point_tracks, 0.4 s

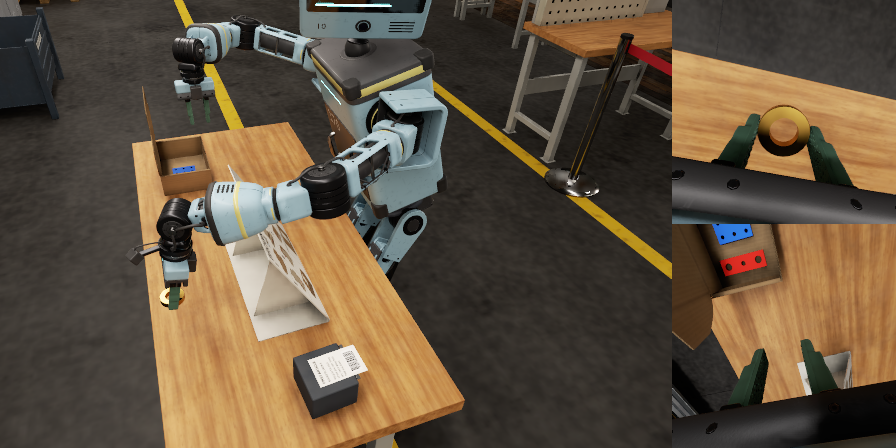R -424 -327 1559, 1 84 54, 94 -19 28, 38. L -371 160 1132, -23 81 54, -34 -59 73, 53. Base. Camera 1810, 3 -79 -62
0: (192.7, 79.9, 1.493)
1: (189.4, 119.4, 1.550)
2: (208.2, 117.0, 1.567)
10: (173.9, 252.6, 1.067)
11: (169.6, 282.8, 1.159)
12: (172.8, 305.1, 1.106)
base: (0.000, 0.000, 0.000)

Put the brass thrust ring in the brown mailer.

0: (192.6, 79.9, 1.494)
1: (189.4, 119.4, 1.551)
2: (208.2, 117.0, 1.567)
10: (173.8, 252.3, 1.067)
11: (169.8, 284.1, 1.155)
12: (172.5, 303.3, 1.109)
base: (-0.002, -0.067, -0.001)
